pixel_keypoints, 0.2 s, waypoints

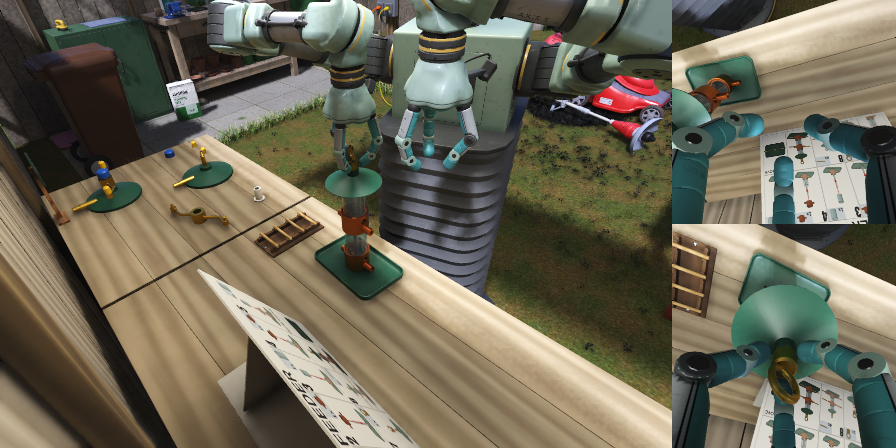R 31 -125 769, 7 79 61, 54 48 -69, 27, tips 0 -22 146, 19 10 146, -19 11 147. L 149 -105 613, 7 79 61, 83 29 -47, 39, tips 0 28 146, 24 -14 147, -24 -14 146. Base. Camera 663, -7 -79 -61

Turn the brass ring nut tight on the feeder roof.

R512314500507396503523411497t500499500i501501500m499501500 L601283500614405498575393502t500500500i500500500m499499500 B500500500
